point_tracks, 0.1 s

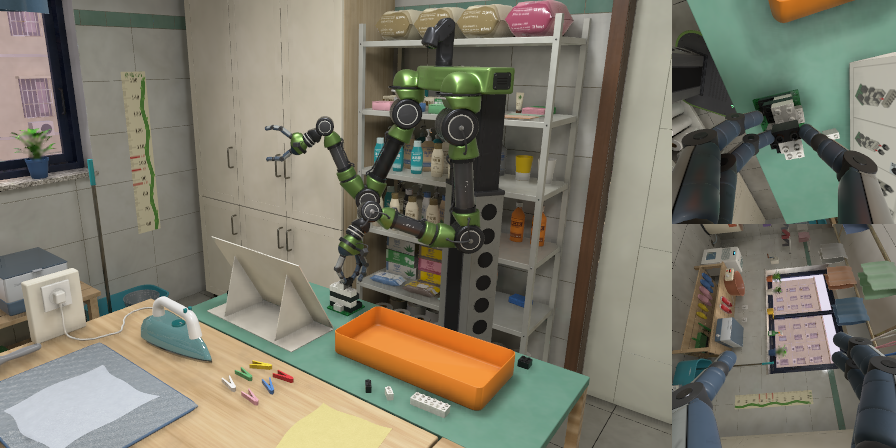R -267 -323 2189, -100 0 0, 0 -96 -29, 106, tips 0 -63 146, 12 61 147, -12 61 147. L 49 183 1852, -1 95 30, -86 14 -48, 32, tips 0 25 146, 12 -31 147, -12 -17 148. Base. Camera 840, 0 -96 -29
0: (298.3, 142.7, 2.190)
1: (269.0, 158.3, 2.208)
2: (267.9, 126.8, 2.171)
3: (0.000, -0.063, 0.146)
4: (0.012, 0.061, 0.147)
5: (-0.012, 0.061, 0.147)
10: (350.0, 243.4, 1.817)
11: (343.0, 278.2, 1.840)
12: (355.9, 275.3, 1.865)
13: (0.000, 0.025, 0.146)
14: (0.012, -0.031, 0.147)
15: (-0.012, -0.017, 0.148)
base: (0.000, 0.000, 0.000)

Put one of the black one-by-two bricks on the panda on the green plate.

0: (298.3, 142.8, 2.190)
1: (268.9, 158.3, 2.208)
2: (267.8, 126.9, 2.171)
10: (349.9, 247.0, 1.821)
11: (344.7, 281.2, 1.848)
12: (354.0, 279.1, 1.866)
13: (0.000, 0.011, 0.142)
15: (-0.012, 0.004, 0.139)
